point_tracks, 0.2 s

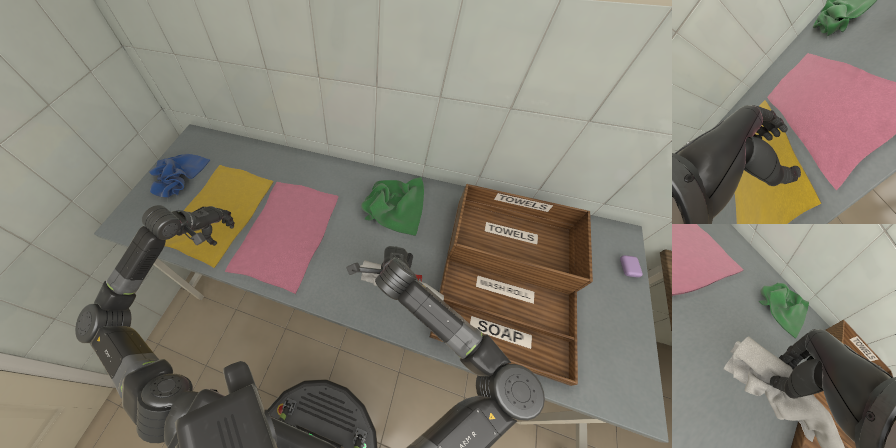R 156 137 940, 7 53 85, 21 -84 51, 8, tips 19 30 126, 22 55 127, 4 53 125, -13 49 123, -27 49 109. L -366 30 1032, 8 53 84, -53 73 -42, 59, tips 15 -10 125, 21 -84 125, 4 -84 125, -13 -85 122, -28 -87 109. Base. Camera 1010, -7 -53 -84
0: (391.2, 251.1, 0.838)
1: (387.5, 274.2, 0.933)
2: (388.8, 265.4, 0.947)
3: (0.019, 0.030, 0.126)
4: (0.022, 0.055, 0.127)
5: (0.004, 0.053, 0.125)
6: (-0.013, 0.049, 0.123)
7: (-0.027, 0.049, 0.109)
10: (205.5, 211.1, 0.931)
11: (212.4, 241.6, 1.015)
12: (229.3, 223.2, 1.048)
13: (0.015, -0.010, 0.125)
14: (0.021, -0.084, 0.125)
15: (0.004, -0.084, 0.125)
16: (-0.013, -0.085, 0.122)
17: (-0.028, -0.087, 0.109)
base: (0.000, 0.000, 0.000)

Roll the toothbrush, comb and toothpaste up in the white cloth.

0: (377.9, 249.5, 0.845)
1: (376.0, 271.3, 0.941)
2: (376.9, 265.2, 0.951)
3: (0.017, 0.051, 0.120)
4: (0.020, 0.043, 0.122)
5: (0.005, 0.048, 0.123)
6: (-0.012, 0.045, 0.121)
10: (205.6, 211.1, 0.931)
11: (212.5, 241.7, 1.015)
12: (229.4, 223.2, 1.049)
16: (-0.013, -0.084, 0.122)
